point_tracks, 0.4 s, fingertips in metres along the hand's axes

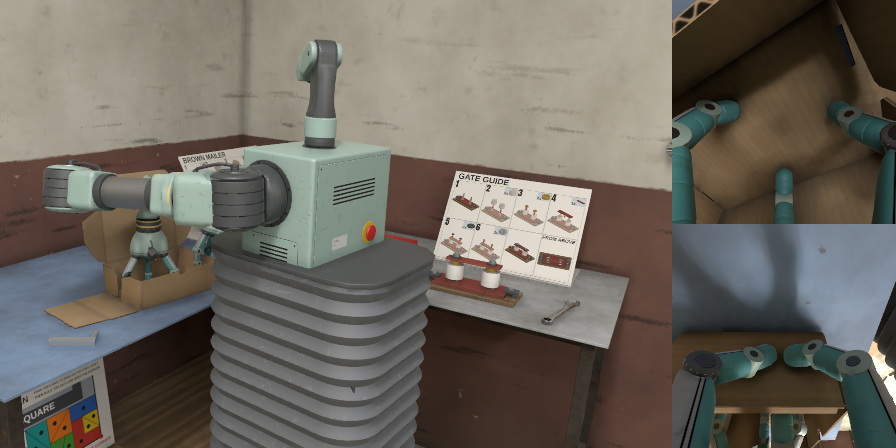R -339 117 1641, -27 96 -2, 39 9 -92, 16, tips 0 -16 143, 11 2 141, -18 8 145. L -464 158 1555, -5 96 26, -63 17 -76, 84, tips 0 50 147, 44 -25 146, -43 -25 146. Base. Camera 590, 6 -97 -25
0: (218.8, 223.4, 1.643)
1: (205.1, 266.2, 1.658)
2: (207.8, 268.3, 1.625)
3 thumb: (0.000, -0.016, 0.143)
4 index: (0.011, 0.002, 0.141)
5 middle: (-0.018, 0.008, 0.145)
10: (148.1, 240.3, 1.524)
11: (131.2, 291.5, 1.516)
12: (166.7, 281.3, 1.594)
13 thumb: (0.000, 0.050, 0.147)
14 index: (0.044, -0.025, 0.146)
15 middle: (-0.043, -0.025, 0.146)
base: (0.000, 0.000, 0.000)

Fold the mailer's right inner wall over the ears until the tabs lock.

0: (218.1, 223.5, 1.644)
1: (204.9, 266.8, 1.651)
2: (206.5, 267.9, 1.633)
3 thumb: (0.000, -0.011, 0.142)
4 index: (0.006, 0.003, 0.140)
5 middle: (-0.005, 0.002, 0.139)
10: (152.5, 216.5, 1.523)
11: (131.4, 267.8, 1.507)
12: (173.3, 259.5, 1.592)
13 thumb: (0.000, 0.057, 0.147)
14 index: (0.049, -0.030, 0.148)
15 middle: (-0.053, -0.032, 0.147)
